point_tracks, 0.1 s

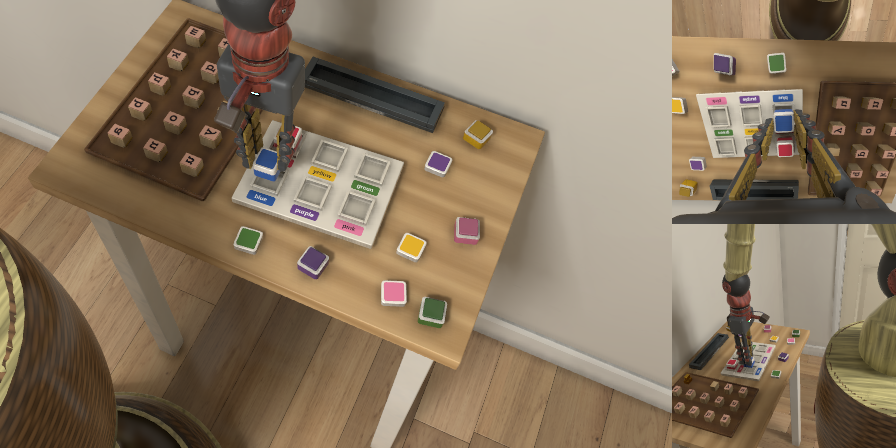R -92 -97 937, -4 50 87, -94 -32 14, 32. Base. Camera 849, 4 -50 -87
0: (262.3, 92.5, 0.834)
1: (284.5, 157.1, 0.934)
2: (249.1, 145.5, 0.941)
base: (0.000, 0.000, 0.000)

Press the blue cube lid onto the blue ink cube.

0: (263.4, 99.2, 0.844)
1: (281.2, 161.0, 0.945)
2: (254.3, 152.2, 0.951)
